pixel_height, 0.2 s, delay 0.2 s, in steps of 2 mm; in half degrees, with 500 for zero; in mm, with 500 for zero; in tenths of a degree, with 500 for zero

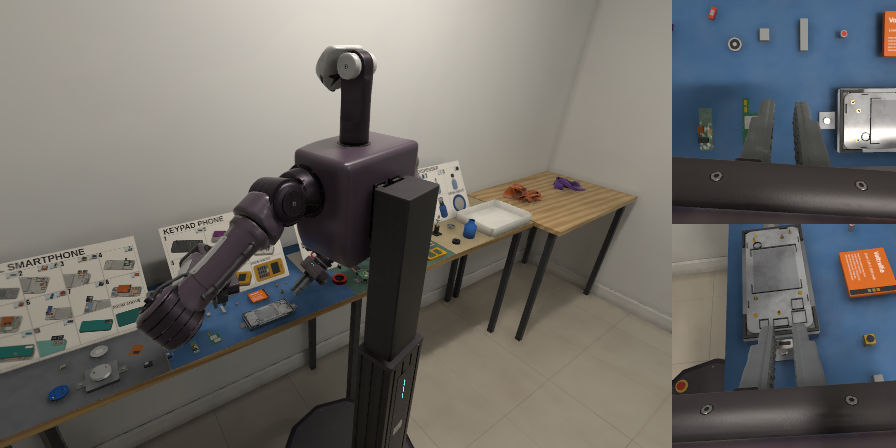R -122 801 1057, -67 62 -41, -52 0 85, 13. L -349 753 919, -20 91 37, 88 0 48, 15. Base. Camera 1667, 1 45 89, 100 -2 0

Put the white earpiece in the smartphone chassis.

R286296425500496500497 L219302457
